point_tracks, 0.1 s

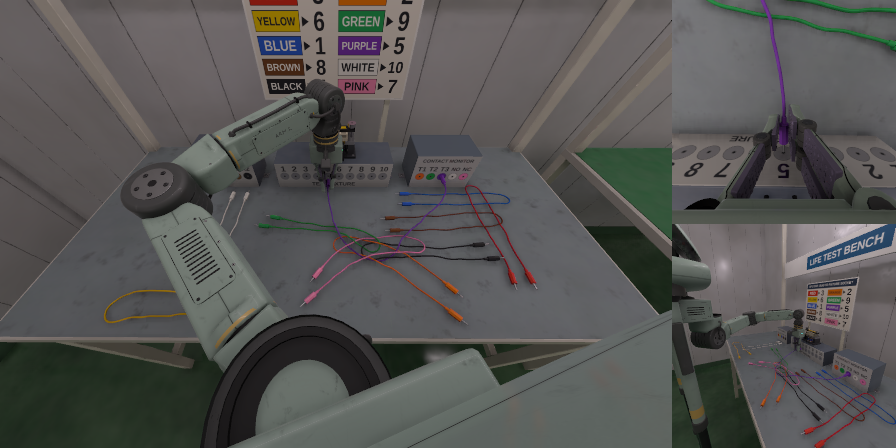R -25 -124 690, 0 61 79, -100 0 0, 11. Base. Head -18 52. Camera 528, 0 -62 -79
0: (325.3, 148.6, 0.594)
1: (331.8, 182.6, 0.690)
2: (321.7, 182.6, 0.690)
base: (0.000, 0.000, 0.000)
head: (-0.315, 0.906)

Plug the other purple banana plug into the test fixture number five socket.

0: (325.4, 147.3, 0.598)
1: (330.0, 181.2, 0.693)
2: (323.5, 181.3, 0.693)
